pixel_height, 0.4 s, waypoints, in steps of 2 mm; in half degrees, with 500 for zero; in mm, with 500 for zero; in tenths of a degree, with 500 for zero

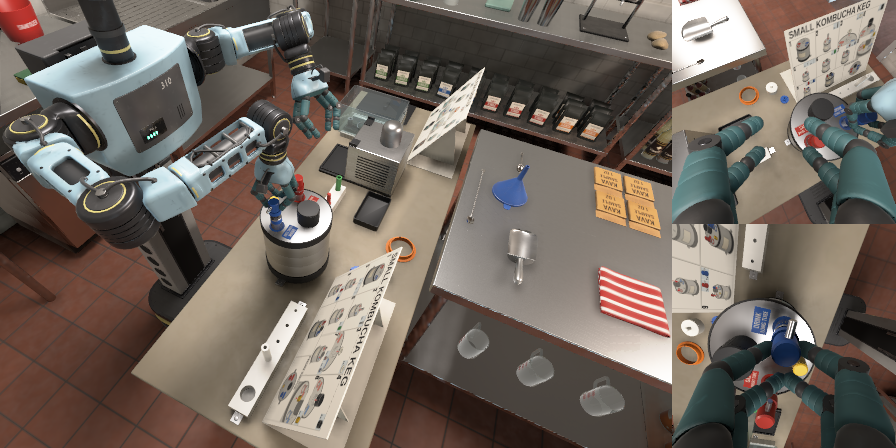R -103 616 567, 0 100 0, -98 0 19, 20, tips 19 -17 130, 19 20 131, -19 6 127, -19 -5 127. L 0 503 705, 35 82 -46, -79 -1 -62, 41, tips 18 29 131, 19 -29 131, -19 -29 131, -19 29 131. Base. Camera 1682, 5 78 63, 100 -7 0

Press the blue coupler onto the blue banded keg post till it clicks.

R277202527500500500485t500517493i500471487m500486493r500514492 L321128590502501500500i500500500m500500500r500500500 B500500500
